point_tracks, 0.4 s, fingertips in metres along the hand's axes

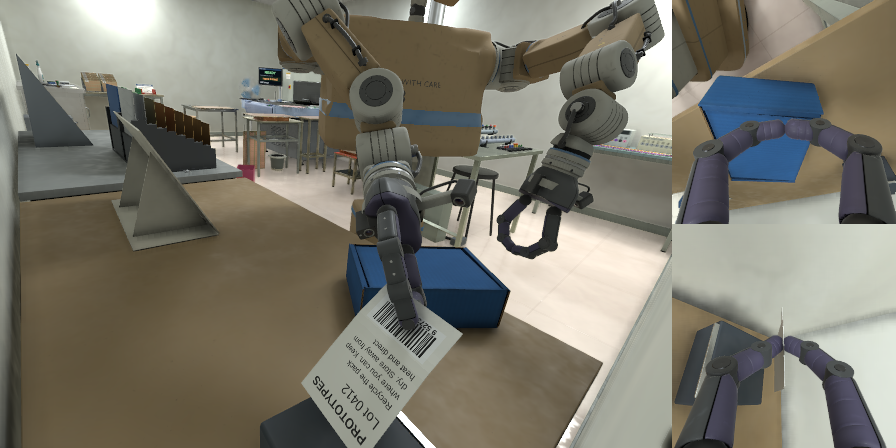R 59 72 270, -2 69 -72, -40 -67 -63, 0, tips 0 -8 146, 0 6 147. L 297 49 569, -37 88 29, 23 39 -89, 0, tips 0 9 130, 0 -6 131. Base. Camera 352, 8 -92 -38
0: (392.0, 213.0, 0.356)
1: (410.9, 318.6, 0.276)
2: (404.3, 306.2, 0.263)
3 thumb: (0.000, -0.008, 0.146)
4 index: (0.000, 0.006, 0.147)
10: (548.7, 187.2, 0.534)
11: (513.9, 254.5, 0.560)
12: (505.7, 249.0, 0.578)
13 thumb: (0.000, 0.009, 0.130)
14 index: (0.000, -0.006, 0.131)
base: (0.000, 0.000, 0.000)

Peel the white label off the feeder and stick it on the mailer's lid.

0: (392.7, 213.0, 0.356)
1: (411.7, 318.4, 0.276)
2: (405.1, 306.0, 0.263)
3 thumb: (0.000, -0.004, 0.144)
4 index: (0.000, 0.000, 0.144)
10: (548.1, 188.0, 0.534)
11: (513.7, 255.4, 0.560)
12: (505.5, 250.0, 0.578)
13 thumb: (0.000, 0.006, 0.129)
14 index: (0.000, -0.001, 0.128)
